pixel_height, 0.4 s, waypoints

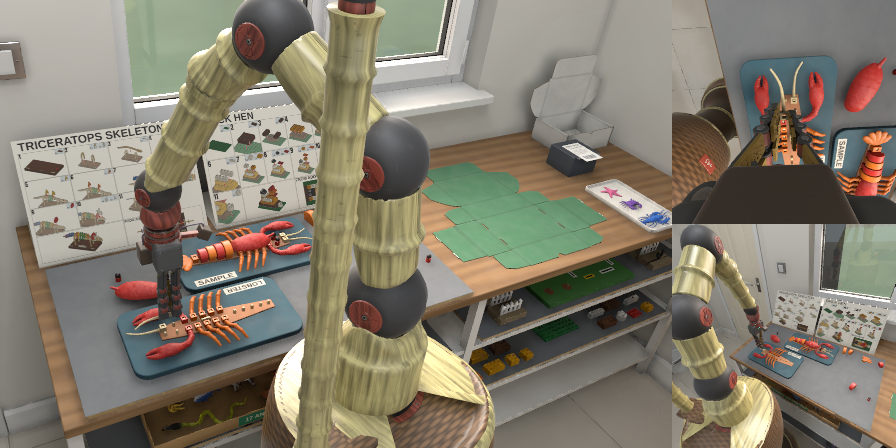R -261 889 978, 1 100 0, -47 0 88, 12. Base. Camera 1000, 5 56 83, 100 -9 0

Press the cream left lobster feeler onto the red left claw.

R162316081499498501488 B500500500
